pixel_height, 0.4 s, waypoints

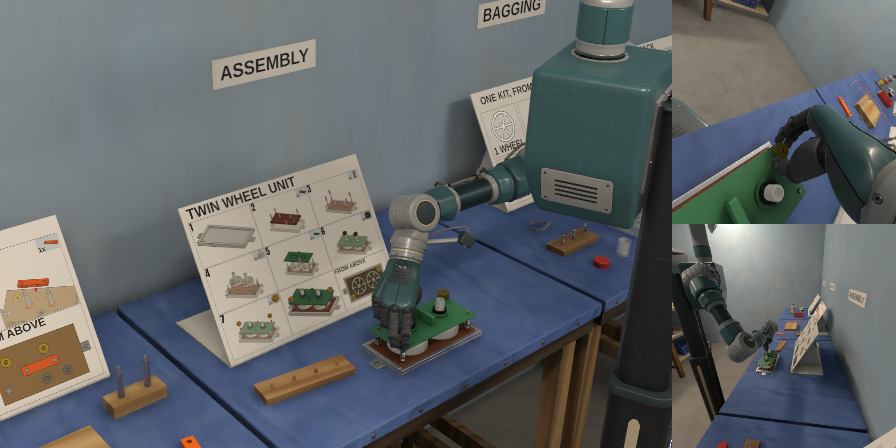R 129 914 1379, 1 100 0, -32 0 -95, 18, tips 15 29 124, 24 63 125, 6 63 125, -9 40 59, -21 40 53. Base. Camera 980, 0 45 89, 100 -1 0

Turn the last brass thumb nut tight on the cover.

R403336067501610501485t501508498i499496499m500497499r499501499l500501499 B500500500
